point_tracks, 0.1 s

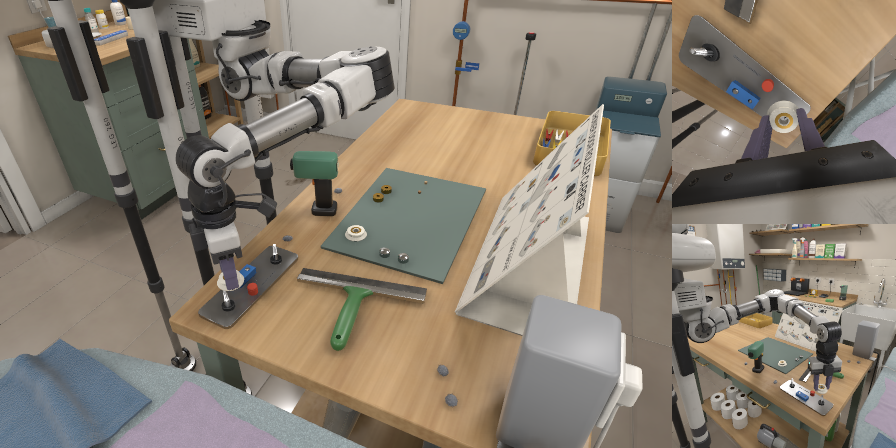R -189 89 824, 3 81 58, 38 53 -76, 36. Base. Camera 628, -3 -81 -58
0: (215.7, 217.7, 0.754)
1: (225.1, 264.0, 0.845)
2: (231.5, 283.3, 0.803)
base: (0.000, 0.000, 0.000)

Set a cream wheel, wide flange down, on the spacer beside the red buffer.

0: (208.1, 223.1, 0.753)
1: (219.8, 275.1, 0.830)
2: (222.0, 282.2, 0.815)
